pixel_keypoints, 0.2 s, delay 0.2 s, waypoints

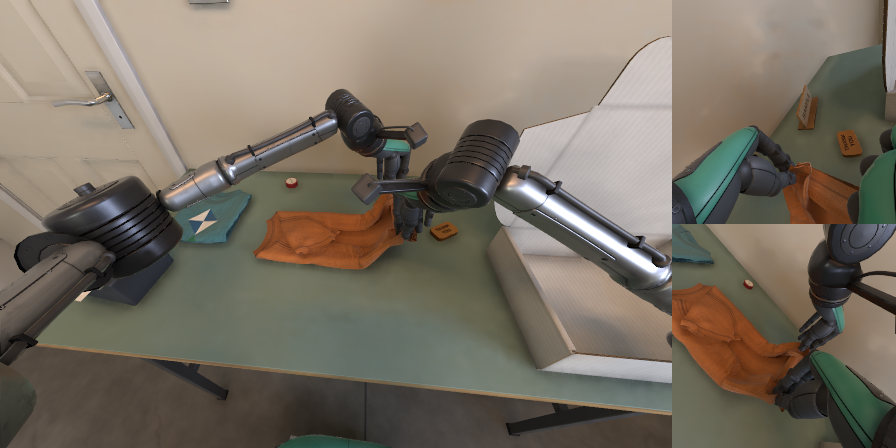R 124 12 438, 9 71 70, -9 -69 72, 0, tips 13 42 125, 22 52 126, 2 53 127, -12 47 121, -27 49 110. L 133 -85 536, 18 71 68, -64 61 -46, 0, tips 17 -37 126, 23 -52 126, 9 -51 127, -13 -47 122, -28 -49 109. Base. Head 7 33. Camera 425, -2 -71 -71

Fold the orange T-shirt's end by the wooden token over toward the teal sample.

R562402454555499464552488465t507537480i496478490m502487493r500501501l500500500 L545345469545431473551424473t503459479i496522490m496514492r500500500l500500500 B500500500
